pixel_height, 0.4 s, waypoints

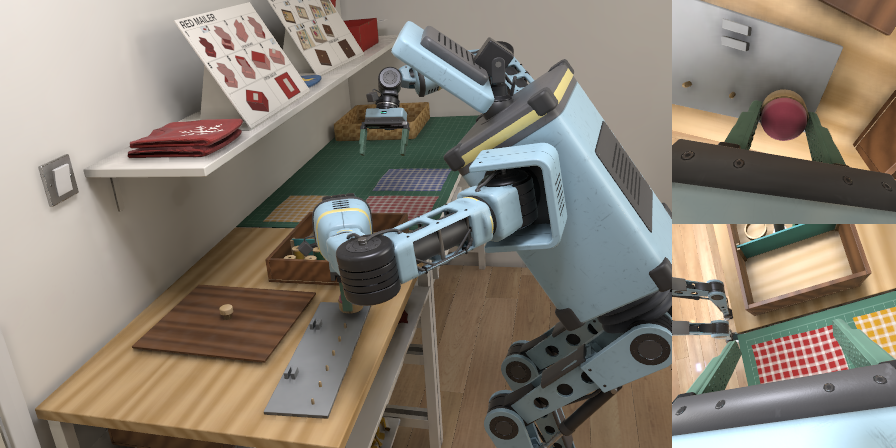R 74 536 1867, -21 83 -52, -93 0 36, 110. L -47 706 1320, 0 100 1, 20 -1 98, 52. Base. Camera 749, -4 37 93, 99 11 0

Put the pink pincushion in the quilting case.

R382150212 L347281084500500500495 B500500500
